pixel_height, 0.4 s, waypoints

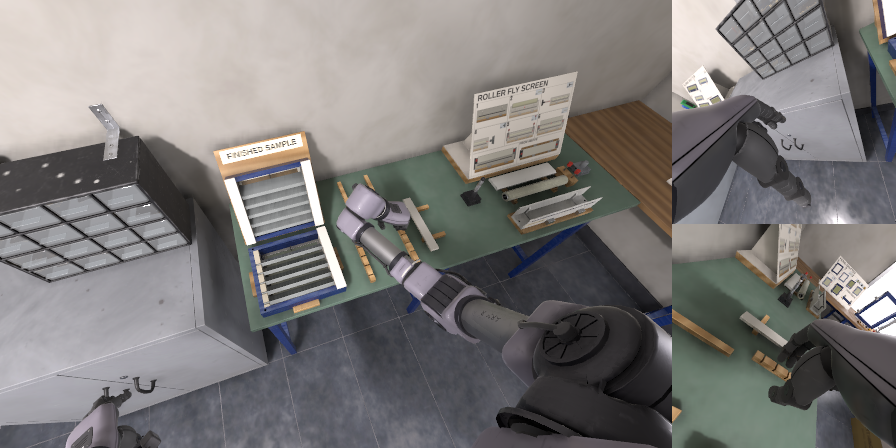R 175 796 497, 4 100 1, 95 -4 32, 37, tips 15 21 124, 23 73 125, 5 73 125, -11 41 66, -27 38 59. L -378 670 -27, 0 100 0, 74 0 -67, 96, tips 15 12 123, 26 -105 124, 5 -106 125, -16 -106 122, -40 -102 103. Base. Head -48 58. Camera 887, 0 85 53, 100 0 0

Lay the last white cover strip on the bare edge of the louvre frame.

R421213068500500500499t500500500i500500500m500500500r500500500l500500500 L135423217500500500500 B500500500 E501500
